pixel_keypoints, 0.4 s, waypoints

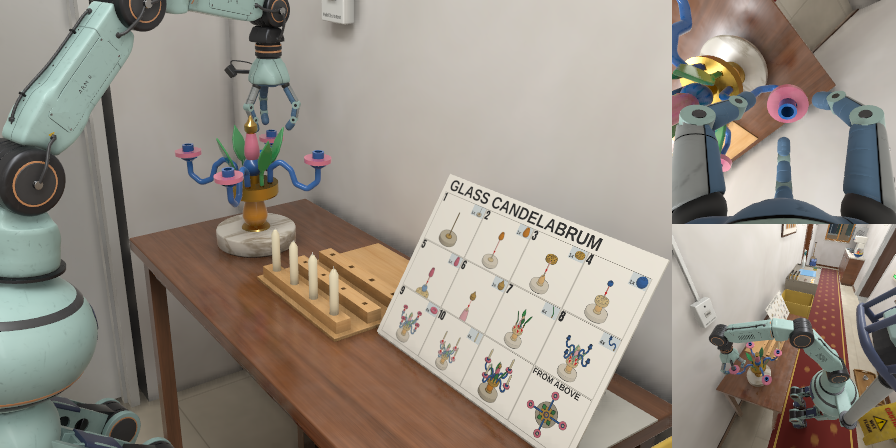R -152 -232 1715, -1 94 35, 66 -26 71, 72, tips 0 -44 147, 38 22 146, -38 22 147. Base. Camera 669, -1 -93 -38

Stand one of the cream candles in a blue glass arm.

R439251455427338458453329455t500509500i492496500m508495500 B500500500
